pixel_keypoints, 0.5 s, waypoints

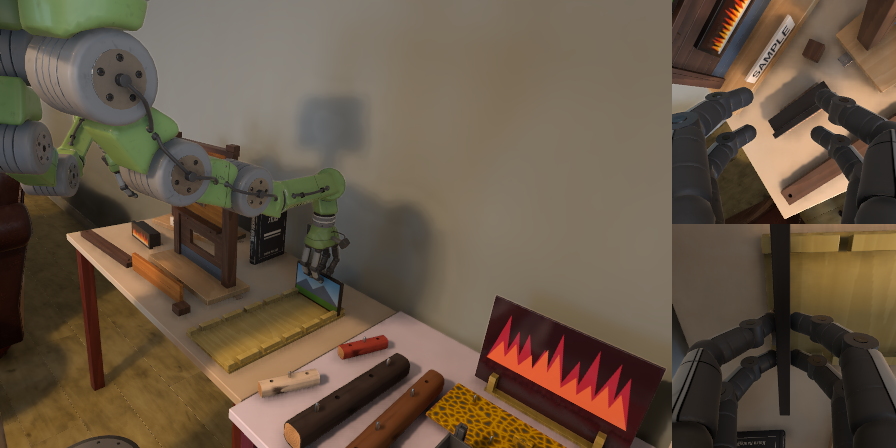R -45 138 1172, -9 93 36, -68 21 -70, 6, tips 18 -11 146, 18 11 146, -18 11 146, -18 -12 146. L -618 -121 1374, 27 69 67, 12 66 -74, 51, tips 19 34 147, 18 -34 147, -18 -33 146, -18 34 147. Base. Camera 627, 11 -93 -35

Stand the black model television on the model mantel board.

R487508496485567494481570499t500517491i500475487m500476487r500522488 L284397500304453497309431502t500500500i500499500m500499500r500500500 B500501500
